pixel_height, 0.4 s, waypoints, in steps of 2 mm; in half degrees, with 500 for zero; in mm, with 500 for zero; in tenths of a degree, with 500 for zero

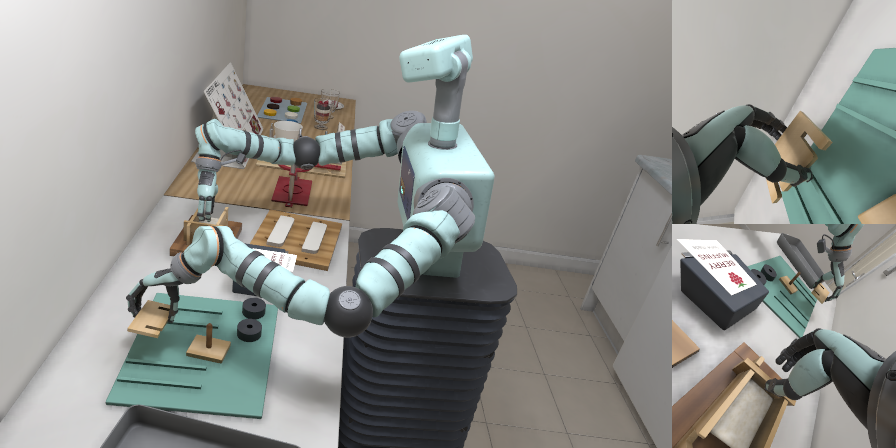R -240 734 1295, 2 100 10, -7 10 -99, 23, tips 13 21 105, 18 57 105, 3 56 104. L -274 754 901, -11 96 -24, 99 9 -12, 55, tips 15 -3 104, 18 -70 106, 3 -70 106. Base. Camera 1710, 6 48 87, 99 -13 0

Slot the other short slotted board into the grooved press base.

R207196514499543473501t500499500i500500500m500501500 L164277506498520511485t499480498i500512499m499510498 B500500500
